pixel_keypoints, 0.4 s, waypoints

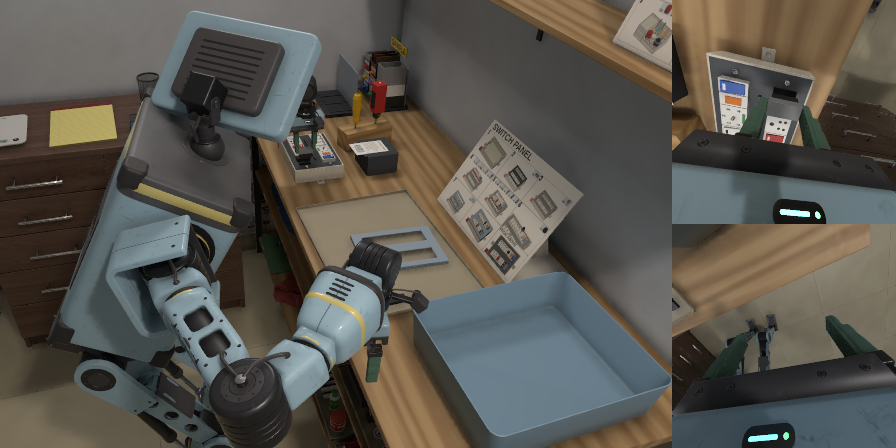R 56 235 1098, -4 81 59, 13 59 -80, 110. L -99 -244 1894, -4 80 60, -96 14 -25, 44. Base. Camera 1027, 4 -81 -59

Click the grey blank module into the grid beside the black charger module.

R534617500 L468342505460393505476391504
